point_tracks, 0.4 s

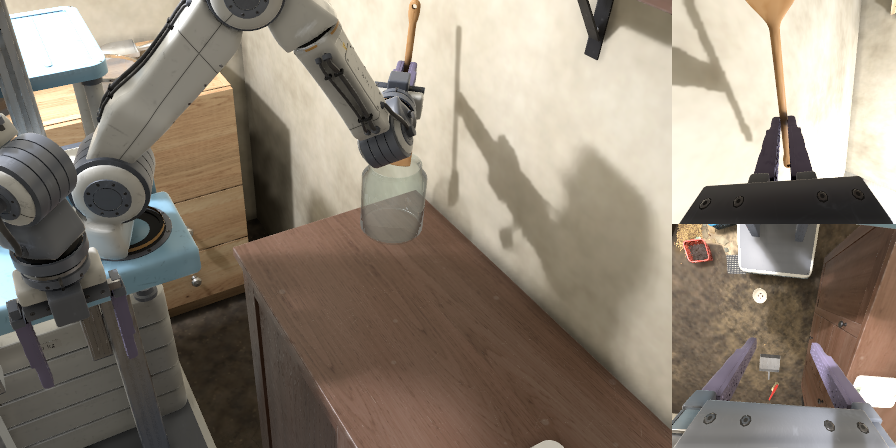R -274 152 737, 0 79 62, 89 -28 37, 80. L 121 -266 1138, 21 -61 77, -98 -15 14, 10. Camera 825, 0 -79 -62
0: (60.7, 280.7, 0.663)
1: (40.8, 376.3, 0.719)
2: (132.9, 343.9, 0.756)
10: (396.0, 100.1, 1.046)
11: (396.8, 66.7, 1.140)
12: (414.1, 68.8, 1.136)

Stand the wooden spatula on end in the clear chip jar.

10: (394.9, 138.4, 1.097)
11: (398.5, 104.1, 1.191)
12: (409.6, 105.5, 1.188)
